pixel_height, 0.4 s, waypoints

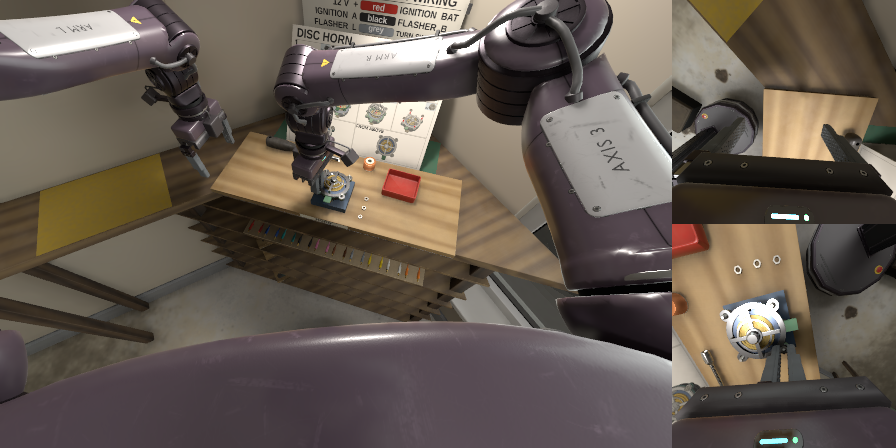R -46 513 407, 0 100 0, -44 0 -90, 9. L -296 476 476, 0 100 0, 31 0 95, 110. Base. Camera 590, 0 86 50, 100 0 0

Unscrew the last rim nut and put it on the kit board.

R317185077501401499491 L216154113 B500500500
